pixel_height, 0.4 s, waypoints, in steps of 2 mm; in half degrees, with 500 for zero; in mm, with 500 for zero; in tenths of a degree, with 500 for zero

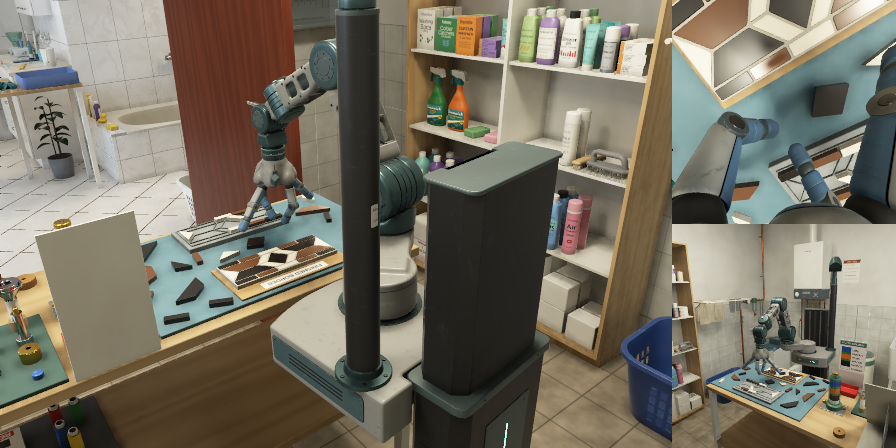R -169 589 1339, 0 100 1, -78 -1 62, 22, tips 0 -21 158, 124 0 138, 0 21 157, -124 0 139. Base. Camera 1510, -1 42 91, 100 3 0

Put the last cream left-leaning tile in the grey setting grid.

R339217461499455499501t500501500i500500500m500500500r500500500 B500500500
